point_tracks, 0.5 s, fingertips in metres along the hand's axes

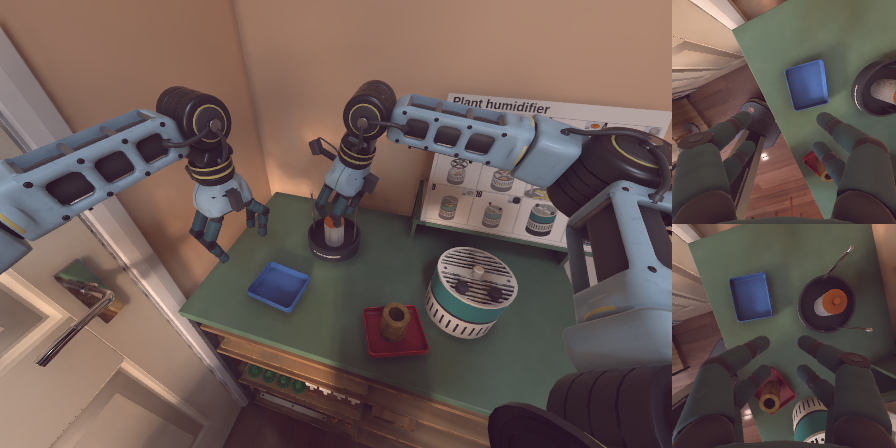R 2 -27 550, -22 62 75, 56 -55 62, 28, tips 19 -22 131, 19 22 131, -19 22 131, -19 -23 131. L -182 26 490, 0 74 67, 64 -51 57, 67, tips 18 41 131, 19 -42 131, -19 -41 131, -19 41 131. Base. Head -23 42. Camera 1419, 0 -74 -67
0: (351.1, 164.3, 0.460)
1: (329.2, 216.0, 0.535)
2: (342.0, 203.9, 0.565)
3 thumb: (0.019, -0.022, 0.131)
4 index: (0.019, 0.022, 0.131)
5 middle: (-0.019, 0.022, 0.131)
6 ring: (-0.019, -0.023, 0.131)
10: (217.3, 182.4, 0.410)
11: (255.7, 225.0, 0.515)
12: (215.5, 250.6, 0.466)
13 thumb: (0.018, 0.041, 0.131)
14 index: (0.019, -0.042, 0.131)
15 middle: (-0.019, -0.041, 0.131)
16 ring: (-0.019, 0.041, 0.131)
base: (0.000, 0.000, 0.000)
head: (-0.404, 0.730)

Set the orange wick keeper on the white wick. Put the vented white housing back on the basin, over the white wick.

0: (350.9, 164.3, 0.460)
1: (329.1, 216.1, 0.535)
2: (341.9, 204.0, 0.565)
4 index: (0.019, 0.022, 0.132)
10: (217.2, 182.4, 0.410)
11: (255.6, 225.0, 0.515)
12: (215.5, 250.6, 0.466)
16 ring: (-0.019, 0.042, 0.131)
base: (0.005, 0.006, -0.080)
